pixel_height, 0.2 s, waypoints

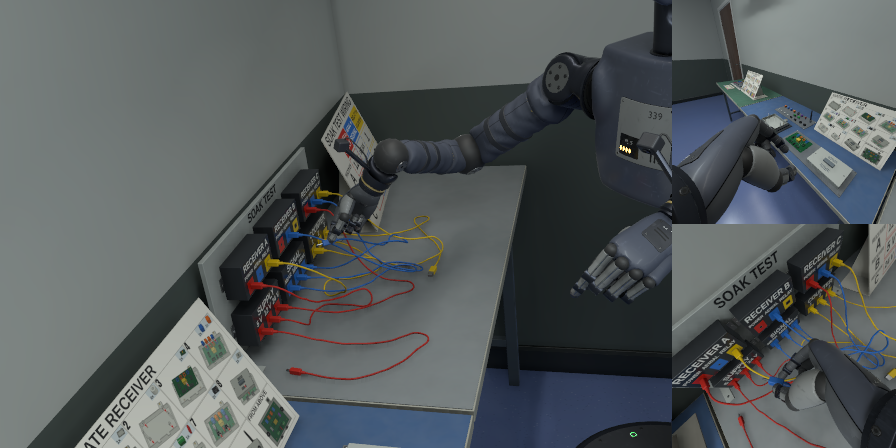R -120 743 1499, -55 66 -50, -27 42 86, 0, tips 17 36 124, 16 58 125, 7 45 63, -10 43 55, -22 42 51. L 251 569 903, -61 75 27, 59 21 78, 11, tips 15 -28 124, 15 -65 126, 6 -43 74, -10 -40 66, -22 -39 59. Base. Camera 953, -6 43 90, 99 15 0

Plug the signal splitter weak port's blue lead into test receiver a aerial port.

R322242210496518499499t501509498i502490496m500499501r500500500l501499501 L584285384500499500501t500500500i500500500m500500500r500499499l500500500 B500500500
